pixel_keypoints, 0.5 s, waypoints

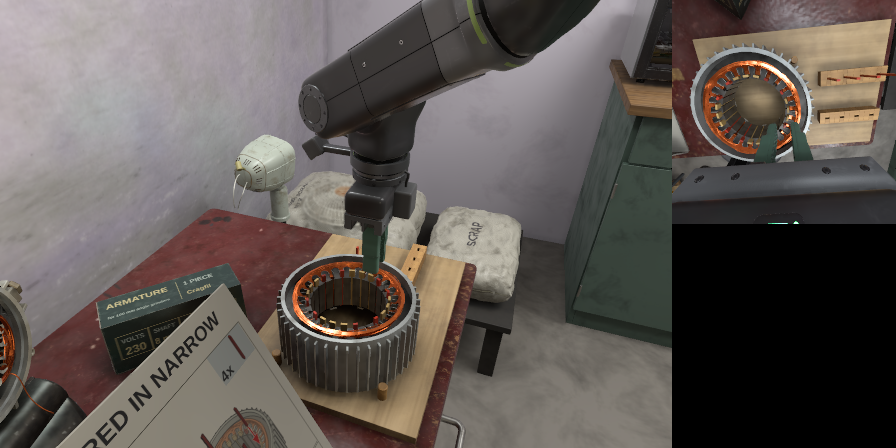R 51 45 623, 0 85 53, 37 -49 79, 18. Camera 495, -1 -85 -52

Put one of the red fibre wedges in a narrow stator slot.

R522398656518515644525497638
